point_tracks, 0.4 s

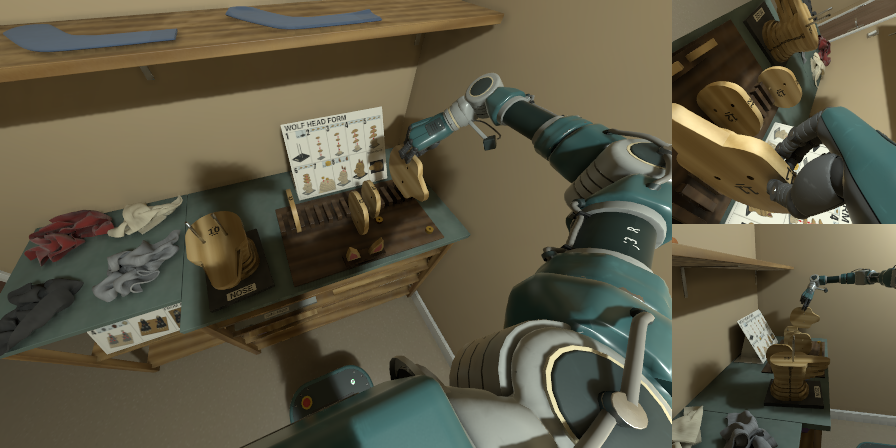R 226 -202 678, -13 23 96, -94 29 -20, 11, tips 15 32 124, 23 57 126, 6 58 125, -9 41 58, -21 40 52. Base. Head -20 53. Camera 718, 0 -59 -80
0: (431.4, 131.4, 0.563)
1: (414.1, 155.0, 0.681)
2: (405.3, 157.3, 0.675)
3: (0.015, 0.032, 0.124)
4: (0.023, 0.057, 0.126)
5: (0.006, 0.058, 0.125)
6: (-0.009, 0.041, 0.058)
7: (-0.021, 0.040, 0.052)
base: (0.000, 0.000, 0.000)
head: (-0.351, 0.930)

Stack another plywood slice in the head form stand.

0: (419.9, 130.8, 0.526)
1: (409.0, 153.3, 0.644)
2: (402.7, 156.1, 0.643)
3: (0.017, 0.051, 0.117)
4: (0.022, 0.047, 0.122)
5: (0.006, 0.050, 0.121)
6: (-0.010, 0.042, 0.057)
head: (-0.350, 0.929)
